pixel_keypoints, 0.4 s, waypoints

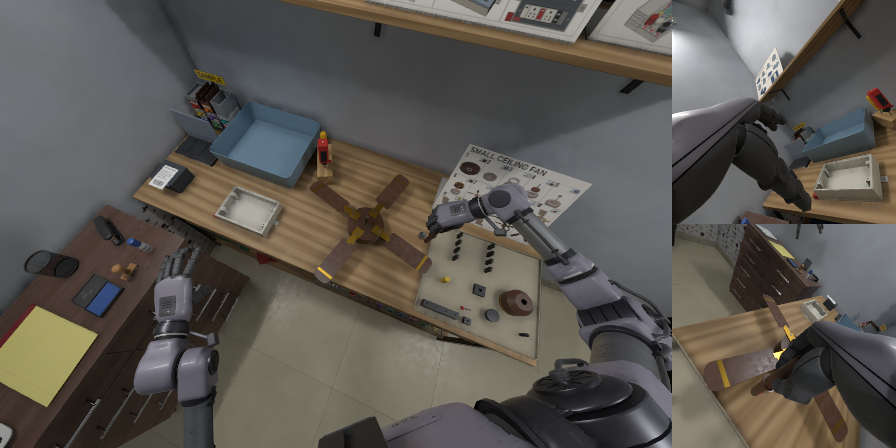R 346 23 761, -1 41 91, -100 -1 -1, 11, tips 15 34 124, 22 62 125, 5 60 125, -12 55 122, -30 57 109. L -355 121 588, -10 -35 93, 10 93 36, 96, tips 15 12 123, 26 -105 124, 5 -106 125, -16 -106 122, -40 -102 103. Base. Head -18 66. Camera 915, 0 -41 -91

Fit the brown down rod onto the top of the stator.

R573456513564486509559481514t502517494i499490496m500493497r499501500l500500500 L339613500t500500500i500500500m500500500 B500500500 E501500
